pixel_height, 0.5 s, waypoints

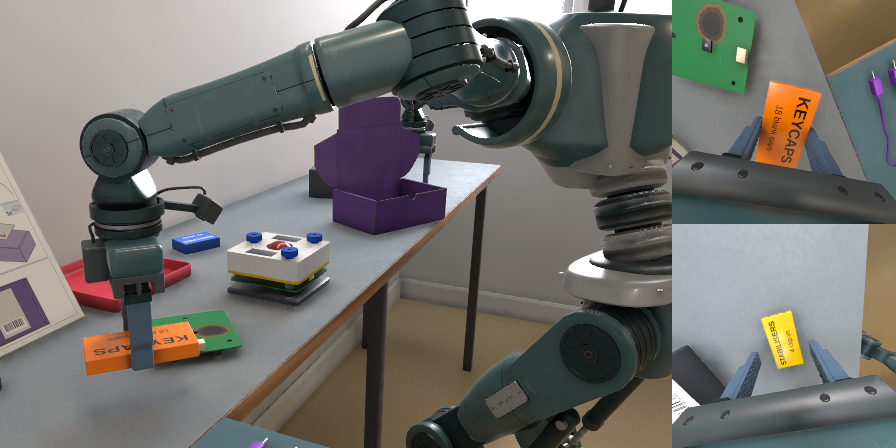R 197 323 1579, 0 100 -1, 93 0 -37, 67. L -201 299 595, 0 100 0, 41 0 -91, 57. Base. Camera 372, 0 27 96, 100 -2 0

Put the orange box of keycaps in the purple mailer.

R409179049 L216245122499493500497 B500500500
